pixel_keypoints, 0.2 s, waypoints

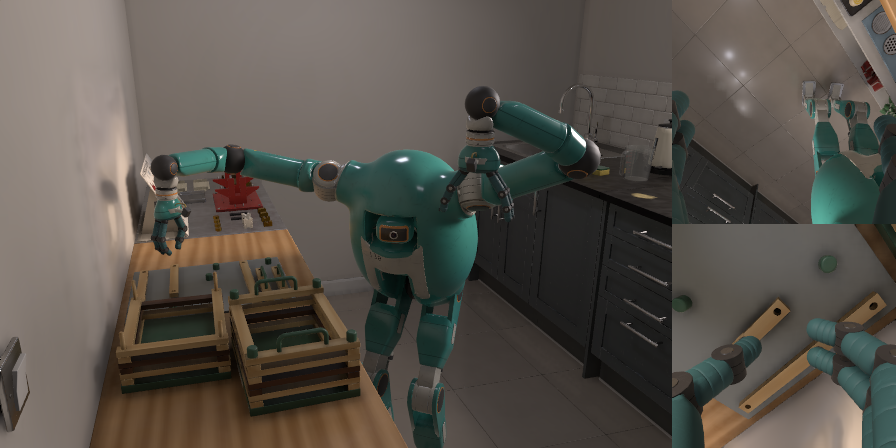R -475 67 1713, 1 95 30, -47 27 -84, 32, tips 0 -25 145, 12 24 147, -12 24 147. L 312 -32 1320, 2 95 31, -88 -13 45, 126, tips 0 75 145, 12 -74 147, -12 -74 147. Base. Camera 1552, -2 -95 -31

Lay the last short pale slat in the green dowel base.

R332477515344530516328539515t500501500i500500500m500500500 B500500500
